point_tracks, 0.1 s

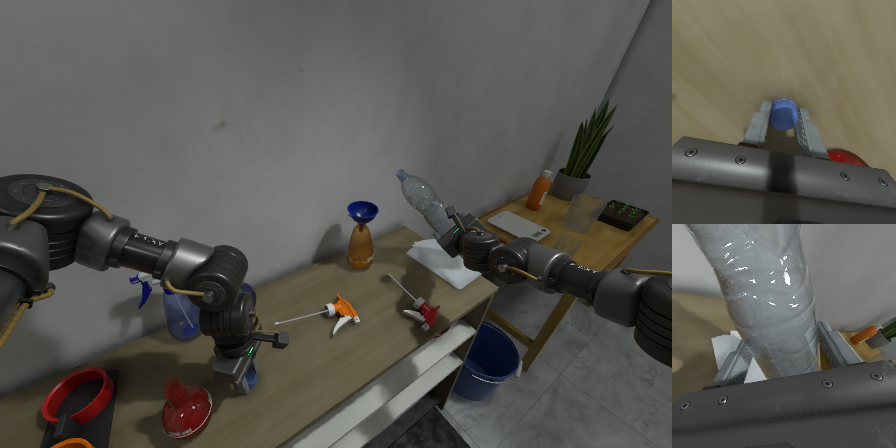R 327 5 835, 4 -26 96, 70 -68 -21, 77. L -186 327 611, 0 83 55, -22 54 -81, 31. Camera 629, 0 -83 -56
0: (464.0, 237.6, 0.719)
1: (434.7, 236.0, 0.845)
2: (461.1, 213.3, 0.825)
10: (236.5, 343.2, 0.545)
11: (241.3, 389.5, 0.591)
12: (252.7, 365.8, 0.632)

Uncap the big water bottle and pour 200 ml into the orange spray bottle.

0: (464.3, 237.0, 0.716)
1: (435.7, 234.3, 0.841)
2: (460.5, 213.0, 0.821)
10: (235.8, 344.1, 0.544)
11: (244.4, 382.7, 0.603)
12: (248.9, 373.3, 0.619)
